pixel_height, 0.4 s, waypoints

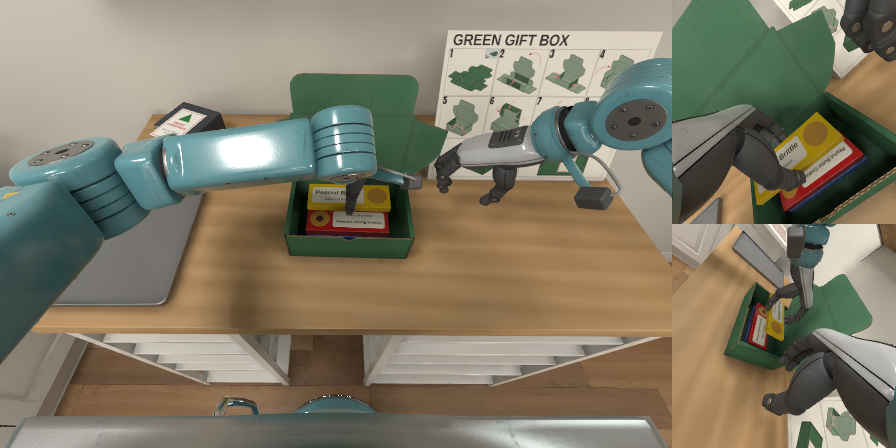R 214 359 323, 7 99 13, -88 0 48, 50, tips 16 14 124, 21 79 125, 4 79 125. L 25 402 355, -1 100 0, -3 0 -100, 50, tips 15 -14 125, 21 -79 126, 4 -79 125. Base. Head 0 54. Camera 511, 0 81 58, 100 0 0

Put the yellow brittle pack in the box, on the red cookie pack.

R465191151500500500499i500500500m500501500 L348200087500500500485t501483498i500510499m500506499 B500500500
